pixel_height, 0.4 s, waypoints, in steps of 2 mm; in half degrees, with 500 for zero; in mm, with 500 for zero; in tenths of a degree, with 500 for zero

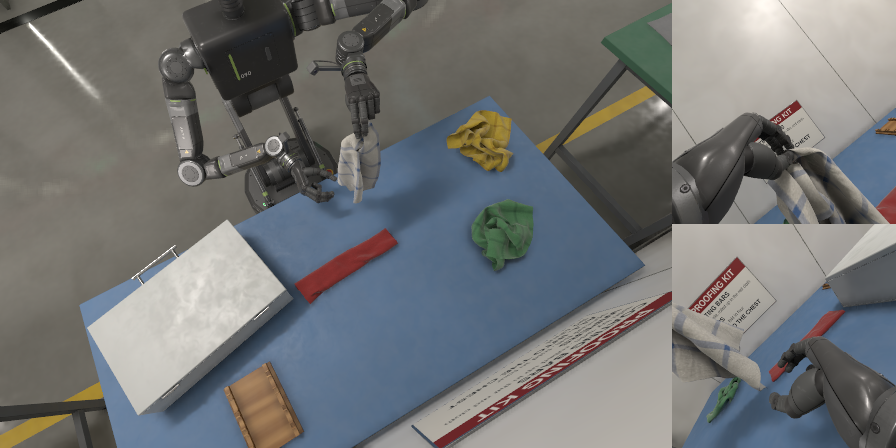R -82 1055 562, 97 18 -17, -17 0 -99, 40, tips 15 19 124, 24 74 125, 6 75 125, -10 40 66, -21 39 60. L 12 787 569, 13 67 -73, -12 74 66, 0, tips 19 -45 122, 25 -58 125, 6 -53 123, -10 -43 56, -22 -42 51. Base. Camera 2019, -6 92 38, 100 6 0

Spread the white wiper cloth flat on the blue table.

R344187482499500497501t500500500i500500500m500500500r500500501l500500500 L360131616t499480490i496514494m499509495r500500501l500500500 B500500500
